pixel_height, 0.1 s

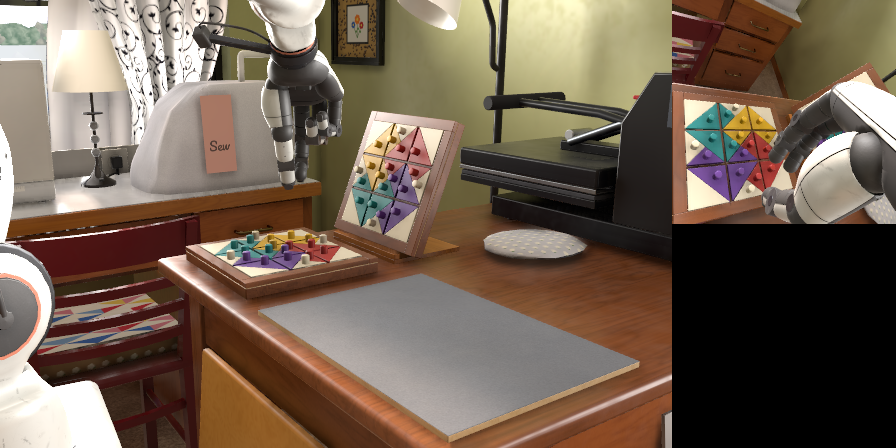R -70 186 1062, 1 100 4, 8 -4 100, 29, tips 21 41 176, 33 91 178, 9 92 178, -14 57 94, -30 56 84. Camera 371, 0 24 97, 100 0 0

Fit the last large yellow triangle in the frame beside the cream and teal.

R291171186498498501499t500499500r500500500l501500500
